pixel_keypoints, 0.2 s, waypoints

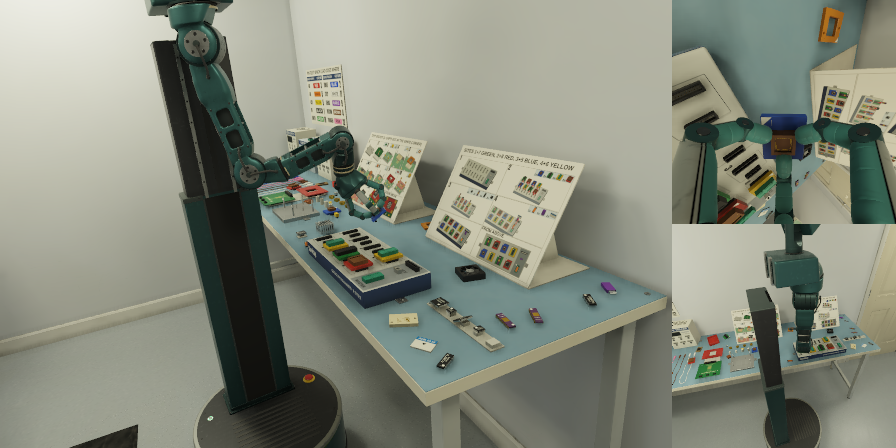R 122 -32 1291, 67 73 15, 65 -48 -60, 28, tips 0 -24 136, 20 11 136, -18 11 136. Base. Camera 509, -11 -94 -32

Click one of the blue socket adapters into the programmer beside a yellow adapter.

R507438492528491488534486489t500502499i498497498m501498499 B500500500
